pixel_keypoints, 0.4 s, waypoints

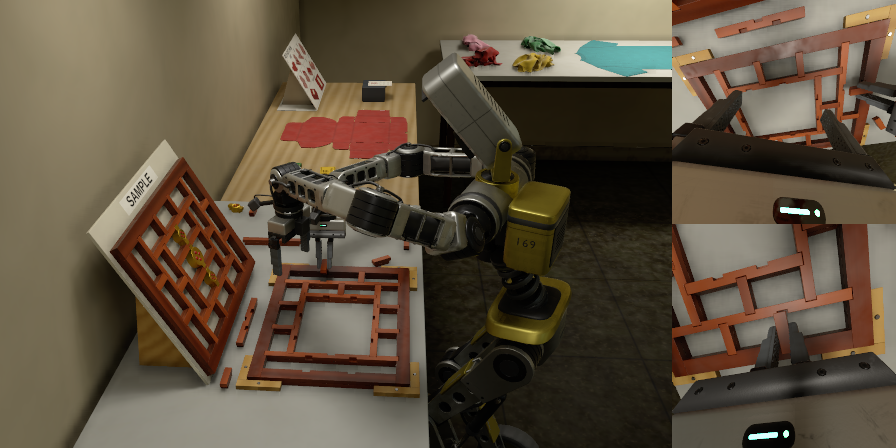R -31 106 1844, -1 99 14, -100 -2 9, 15. L -105 80 1635, 2 88 48, 49 -42 76, 110. Base. Camera 1028, -2 -88 -48

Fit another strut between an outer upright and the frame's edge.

R488493501491560501483560500 B500500500
